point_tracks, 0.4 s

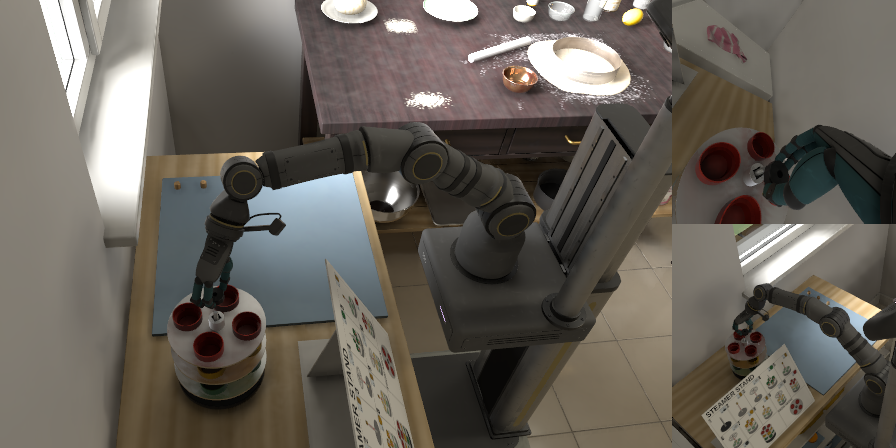R -209 123 1057, -8 68 72, -48 61 -63, 26, tips 12 19 104, 18 57 105, 3 58 105. Base. Camera 1095, 8 -69 -72
0: (210.2, 248.8, 0.970)
1: (222.6, 285.0, 1.072)
2: (206.5, 303.3, 1.043)
3: (0.012, 0.019, 0.104)
4: (0.018, 0.057, 0.105)
5: (0.003, 0.058, 0.105)
base: (0.000, 0.000, 0.000)

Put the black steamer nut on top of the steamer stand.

0: (210.6, 259.2, 0.969)
1: (219.5, 297.9, 1.065)
2: (208.6, 310.3, 1.045)
3: (0.014, 0.028, 0.102)
4: (0.017, 0.052, 0.104)
5: (0.004, 0.054, 0.104)
